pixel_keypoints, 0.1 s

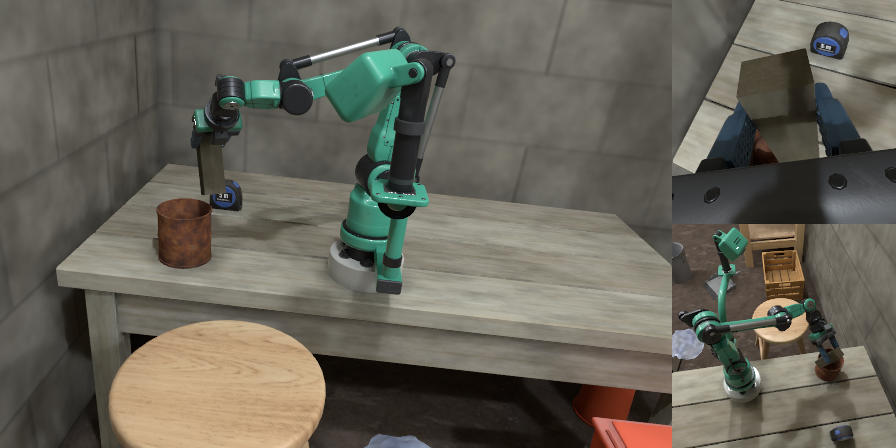R -235 -153 976, -40 28 87, 89 -10 44, 39. Camera 510, 10 -90 -41

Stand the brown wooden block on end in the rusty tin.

R377351480347380485373379482
